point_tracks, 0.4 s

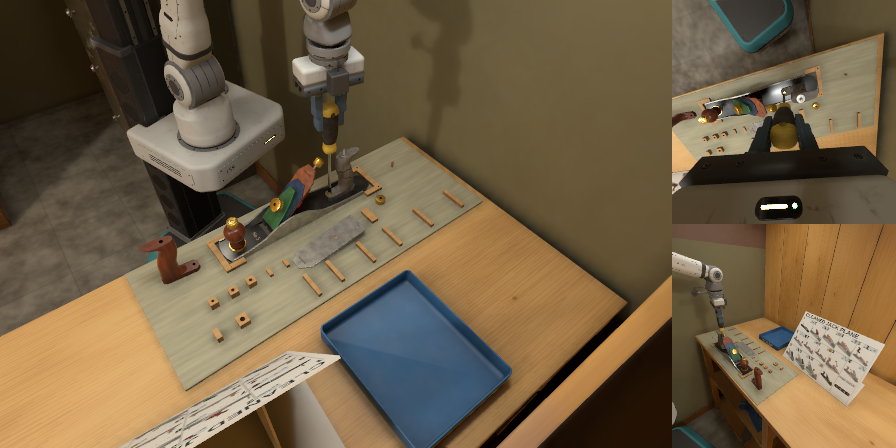R -13 -189 804, -1 67 75, 90 -32 30, 31. Camera 1510, 1 -66 -75
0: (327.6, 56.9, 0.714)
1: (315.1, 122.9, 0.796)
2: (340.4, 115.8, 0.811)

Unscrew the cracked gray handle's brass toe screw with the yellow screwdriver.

0: (326.3, 56.2, 0.718)
1: (316.5, 121.2, 0.802)
2: (336.9, 115.3, 0.814)
